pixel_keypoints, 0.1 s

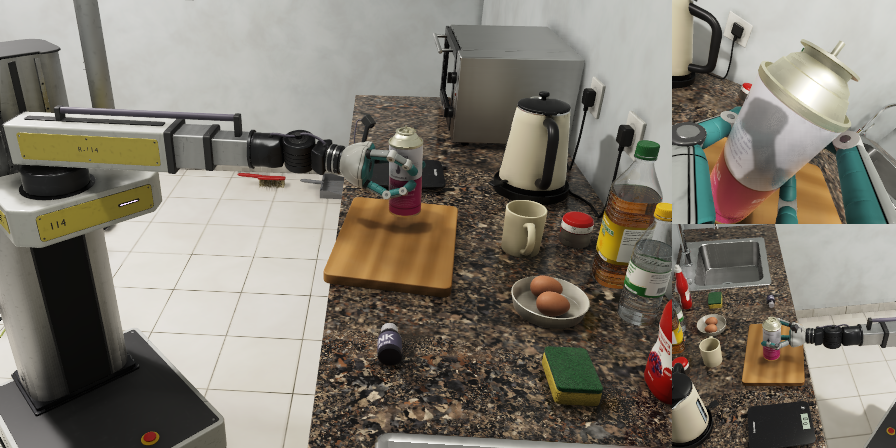R 155 -100 1274, 94 21 -26, -33 45 -83, 46, tips 0 -52 146, 12 15 143, -14 16 143. Camera 665, 1 -88 -47

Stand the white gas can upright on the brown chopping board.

R518425509577434504572448514t500515499i494489495m508488494
